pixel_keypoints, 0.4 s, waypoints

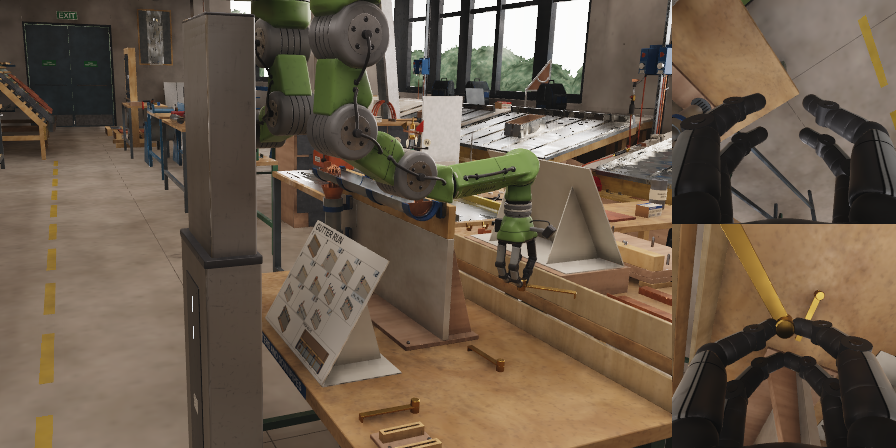R 411 125 1489, 3 97 22, -70 18 -69, 9, tips 18 -11 146, 18 14 146, -18 4 145, -18 -5 145. L -329 -145 1929, -2 98 22, -98 -7 21, 33, tips 19 24 146, 18 -25 147, -18 -24 147, -18 24 147. Base. Camera 647, 2 -97 -22

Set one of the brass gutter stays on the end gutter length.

R675444526675518520668520530t500536475i500450459m500455458r500545459 L388365500380425500399426499t500500500i500499500m500501499r500500500 B500500500
